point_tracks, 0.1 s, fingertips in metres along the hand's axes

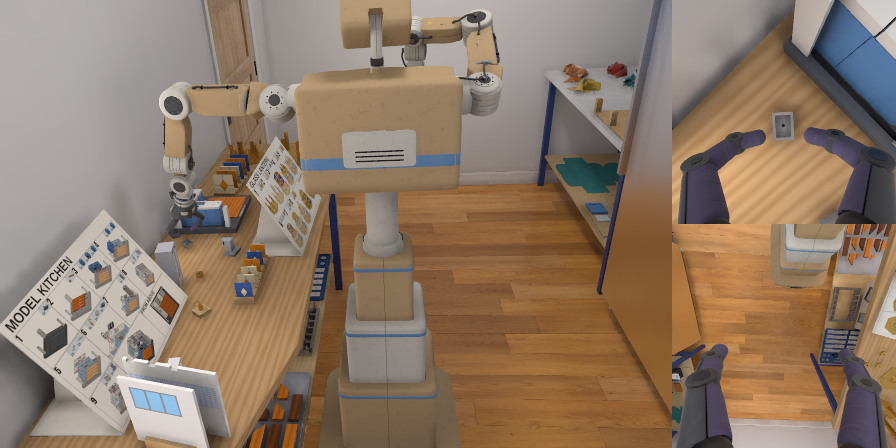R 277 -365 1897, 7 87 49, -99 3 10, 126, tips 0 -74 146, 0 74 147. L -520 35 1879, -16 72 67, 72 -38 58, 39, tips 0 29 131, 0 -27 131. Base. Camera 959, -7 -87 -49
0: (414.5, 84.2, 1.838)
1: (435.8, 117.5, 1.889)
2: (393.5, 119.4, 1.904)
3 thumb: (0.000, -0.074, 0.146)
4 index: (0.000, 0.074, 0.147)
10: (183.4, 207.2, 1.799)
11: (192.1, 229.7, 1.896)
12: (176.9, 236.4, 1.862)
13 thumb: (0.000, 0.029, 0.131)
14 index: (0.000, -0.027, 0.131)
base: (0.000, 0.000, 0.000)

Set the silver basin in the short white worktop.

10: (179.6, 203.4, 1.810)
11: (191.8, 229.1, 1.897)
12: (175.9, 236.1, 1.861)
13 thumb: (0.000, 0.035, 0.135)
14 index: (0.000, -0.026, 0.131)
